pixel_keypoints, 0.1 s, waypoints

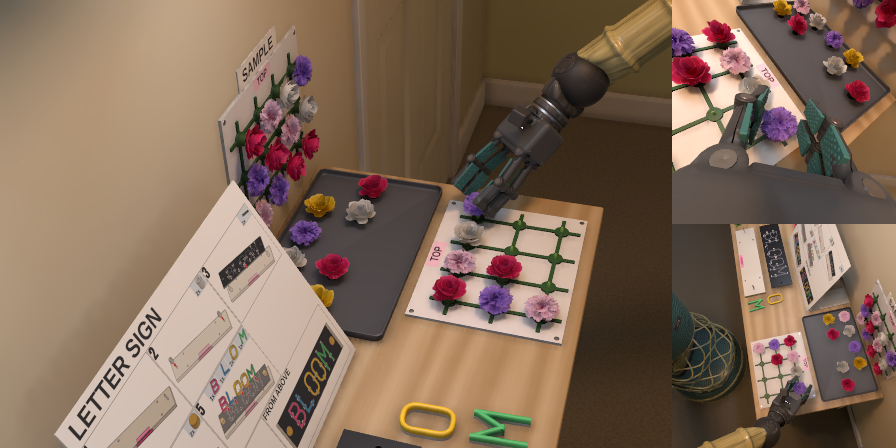R 222 -50 1502, -65 74 14, -45 -53 72, 48. Base. Camera 963, -5 -78 -62

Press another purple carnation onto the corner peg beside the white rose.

R692373504649472508630445501 B500500500
